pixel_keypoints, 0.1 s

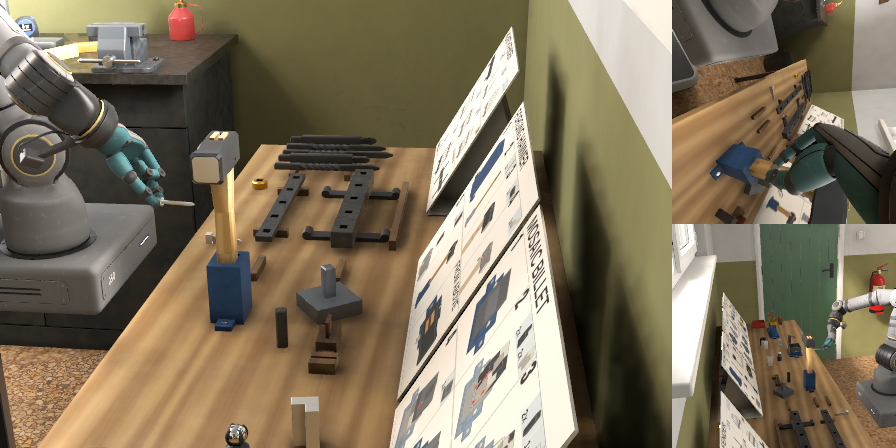R -237 -36 1275, 55 83 11, 23 -28 93, 1, tips 16 29 105, 15 48 106, 5 38 53. Camera 1396, -2 -93 -36

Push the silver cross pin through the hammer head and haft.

R265303512312418512318414508t502515495i501485494m500500500
